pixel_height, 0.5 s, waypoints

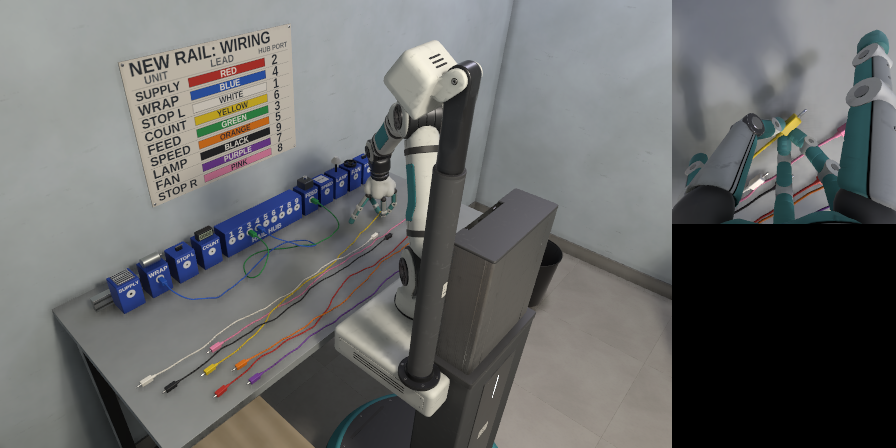R 158 939 1431, 9 99 13, 71 3 -70, 9, tips 0 -11 146, 107 -35 135, 7 11 146, -7 11 145, -107 -35 134. Base. Camera 969, 0 57 82, 100 -1 0

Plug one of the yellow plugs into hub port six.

R380204055500500500491t500507496i494502505m497494497r503496499l511504508 B500500500
